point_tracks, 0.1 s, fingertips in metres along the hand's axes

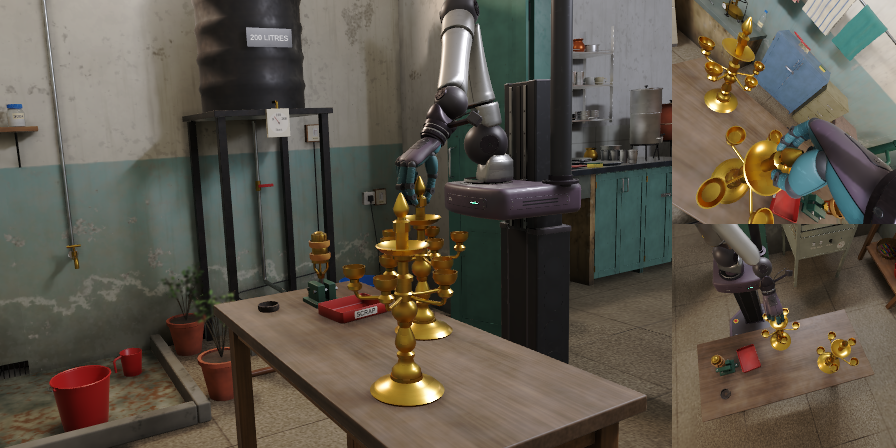R 186 -57 1329, 5 99 16, -84 13 -53, 25, tips 15 28 124, 23 68 125, 6 67 124, -9 40 65, -21 39 59. Base. Camera 462, -5 -99 -15
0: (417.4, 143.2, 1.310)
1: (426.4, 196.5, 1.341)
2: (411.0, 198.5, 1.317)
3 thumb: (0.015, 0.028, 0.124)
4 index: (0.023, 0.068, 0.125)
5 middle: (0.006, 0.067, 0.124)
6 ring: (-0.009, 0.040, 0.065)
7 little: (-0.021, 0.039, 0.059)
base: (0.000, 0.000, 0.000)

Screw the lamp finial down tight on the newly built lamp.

0: (417.0, 143.0, 1.310)
1: (423.9, 196.8, 1.334)
2: (413.3, 198.0, 1.321)
3 thumb: (0.016, 0.038, 0.121)
4 index: (0.022, 0.062, 0.124)
5 middle: (0.006, 0.062, 0.123)
6 ring: (-0.009, 0.040, 0.062)
7 little: (-0.021, 0.039, 0.057)
